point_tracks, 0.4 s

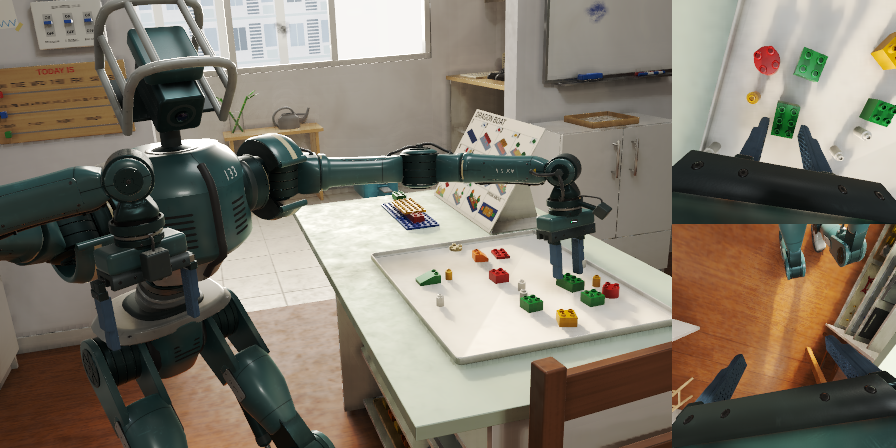R -249 136 859, 7 95 31, 72 -26 65, 110. L 478 95 1291, 12 97 19, -92 18 -34, 41. Base. Camera 558, -7 -95 -31
0: (139.2, 240.0, 0.822)
1: (108.5, 340.4, 0.817)
2: (194.3, 305.9, 0.901)
10: (564.1, 212.4, 1.268)
11: (554.9, 272.3, 1.281)
12: (578.4, 266.3, 1.301)
base: (0.000, 0.000, 0.000)

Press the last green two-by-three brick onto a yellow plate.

0: (139.1, 239.8, 0.822)
1: (108.4, 340.2, 0.817)
2: (194.3, 305.8, 0.901)
10: (563.6, 220.4, 1.273)
11: (554.5, 279.9, 1.286)
12: (577.9, 273.9, 1.307)
